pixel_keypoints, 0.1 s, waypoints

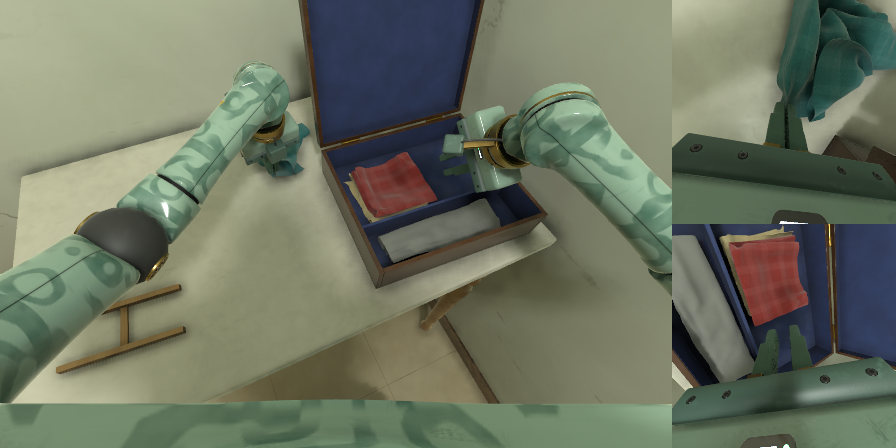R 200 -106 566, -25 1 97, -29 -95 -6, 16. L -136 -123 686, -10 38 92, 84 -46 28, 2. Base. Head 0 58. Camera 566, 0 -53 -85

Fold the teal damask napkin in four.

R663384500615423500610394500 L429357496441408497429417495 B500500500 E502500
